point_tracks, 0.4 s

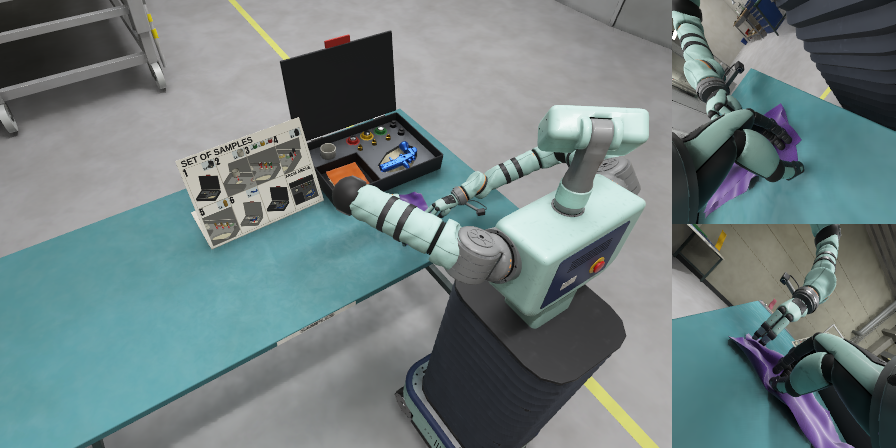R 312 -6 1560, -49 71 51, -80 -12 -59, 4, tips 13 31 105, 18 48 106, 3 48 105. L 241 57 1507, -5 68 73, -93 24 -29, 28, tips 13 -19 105, 18 -59 105, 4 -60 105. Base. Camera 1180, 0 -66 -75
0: (450.2, 194.7, 1.498)
1: (430.6, 221.7, 1.567)
2: (425.8, 220.8, 1.552)
3: (0.013, 0.031, 0.105)
4: (0.018, 0.048, 0.106)
5: (0.003, 0.048, 0.105)
10: (416.3, 214.8, 1.420)
11: (403.1, 242.5, 1.500)
12: (416.1, 238.8, 1.514)
13: (0.013, -0.019, 0.105)
14: (0.018, -0.059, 0.105)
15: (0.004, -0.060, 0.105)
base: (0.000, 0.000, 0.000)

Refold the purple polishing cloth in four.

0: (449.9, 195.3, 1.501)
1: (431.8, 222.5, 1.574)
2: (424.2, 221.2, 1.551)
3: (0.012, 0.017, 0.107)
5: (0.003, 0.047, 0.106)
10: (414.8, 215.1, 1.421)
11: (401.7, 242.8, 1.501)
12: (414.6, 239.1, 1.515)
14: (0.018, -0.058, 0.105)
